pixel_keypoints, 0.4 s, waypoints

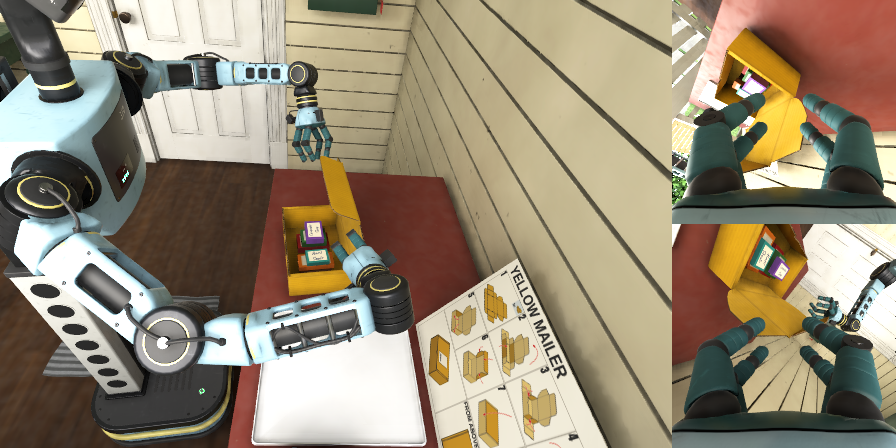R 37 57 758, -18 -27 95, -59 -74 -32, 38, tips 18 -27 131, 19 27 131, -19 27 132, -19 -27 131. L -61 -198 1089, 14 96 23, 66 -26 71, 38, tips 18 27 131, 19 -27 131, -19 -27 131, -19 27 131. Base. Camera 1594, 8 -72 -69

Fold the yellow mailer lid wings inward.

R534553515540548511511538531t500499500i500501500m500500500r500499500 L488319497508379466485384486t500500500i500499500m500500500r500500500 B500500500
